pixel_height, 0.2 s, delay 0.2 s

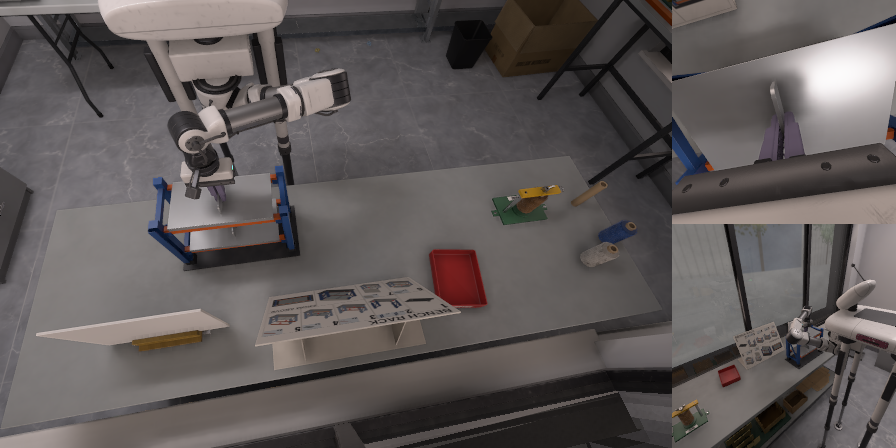R -268 711 420, 1 100 -6, -99 -1 -16, 4. Base. Camera 981, 5 90 44, 100 -5 0

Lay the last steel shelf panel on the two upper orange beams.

R220196266507500501496 B500500500
